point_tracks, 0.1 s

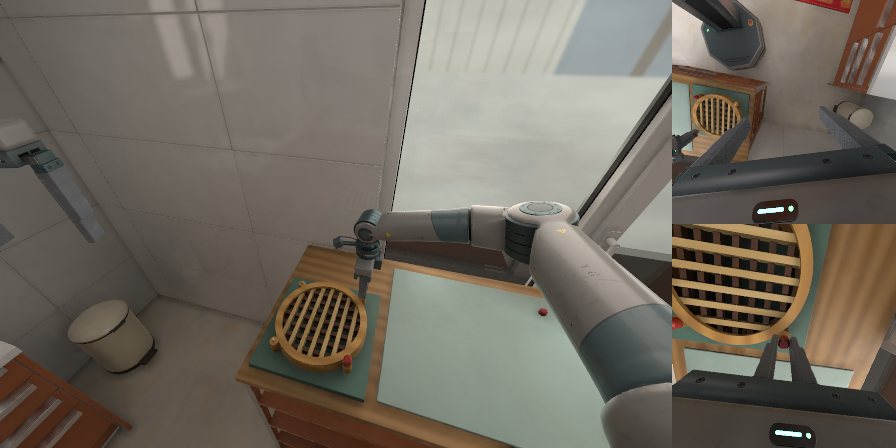R 88 214 792, 0 81 59, 27 -57 78, 21. L -453 16 385, 0 81 59, -100 4 -6, 128. Base. Camera 741, 0 -81 -59
0: (365.1, 263.1, 0.721)
1: (361.1, 294.5, 0.776)
2: (363.5, 284.7, 0.808)
10: (-19.9, 159.9, 0.314)
11: (-5.6, 235.6, 0.380)
12: (95.2, 231.5, 0.389)
base: (0.000, 0.000, 0.000)

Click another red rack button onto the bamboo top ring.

0: (364.7, 264.5, 0.725)
1: (361.3, 293.1, 0.789)
2: (362.5, 288.3, 0.804)
10: (-19.8, 159.9, 0.314)
11: (-5.6, 235.5, 0.380)
12: (95.4, 231.5, 0.389)
